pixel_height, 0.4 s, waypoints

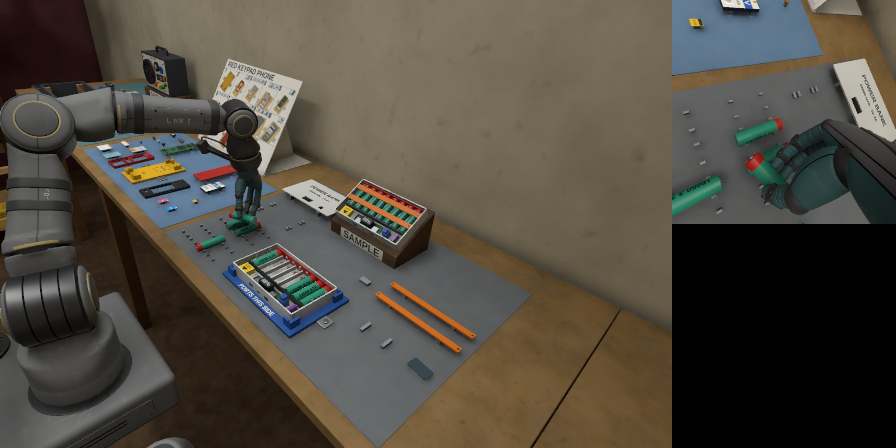R -182 449 766, -17 88 -45, 36 48 80, 13, tips 12 25 104, 19 51 105, 5 51 106. Base. Camera 508, 3 52 86, 100 -6 0

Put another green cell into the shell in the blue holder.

R249219063493555503487t500509498i500496498m500494498 B500500500
